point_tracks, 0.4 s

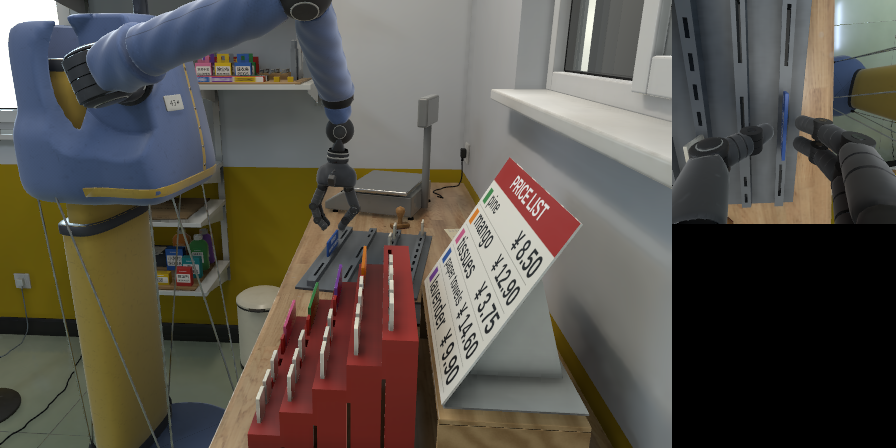R -7 -4 1589, -7 95 31, -97 -14 21, 26, tips 0 -25 176, 15 23 178, -15 23 178. Base. Camera 586, -1 -95 -30
0: (335.3, 180.7, 1.551)
1: (340.3, 222.8, 1.584)
2: (324.7, 220.6, 1.594)
3: (0.000, -0.025, 0.176)
4: (0.015, 0.023, 0.178)
5: (-0.015, 0.023, 0.178)
base: (0.000, 0.000, 0.000)

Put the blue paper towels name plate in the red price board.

0: (334.4, 184.7, 1.563)
1: (339.5, 226.3, 1.596)
2: (324.0, 224.1, 1.606)
5: (-0.015, 0.024, 0.178)
